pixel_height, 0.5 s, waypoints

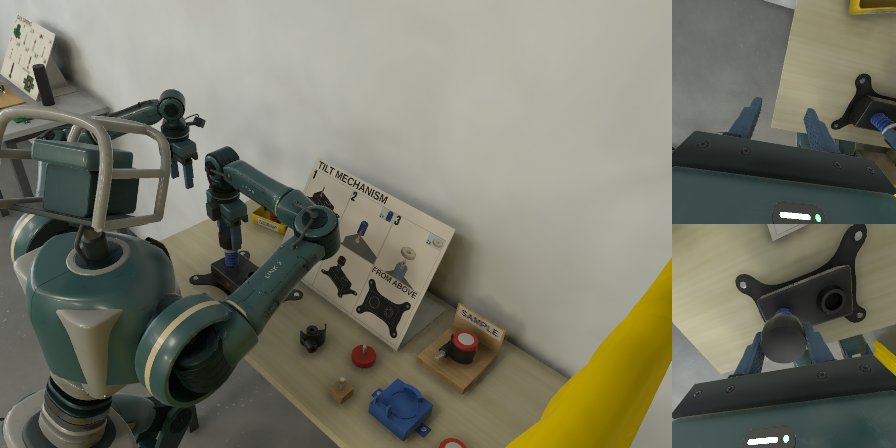R -220 800 1037, 1 100 0, 62 -1 -78, 51. L -376 758 1238, 0 100 0, 71 0 -71, 60. Base. Camera 926, 3 58 81, 100 -5 0

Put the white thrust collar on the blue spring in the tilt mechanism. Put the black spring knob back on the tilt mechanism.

R229239124501631501490 L181178168500500500500 B500500500
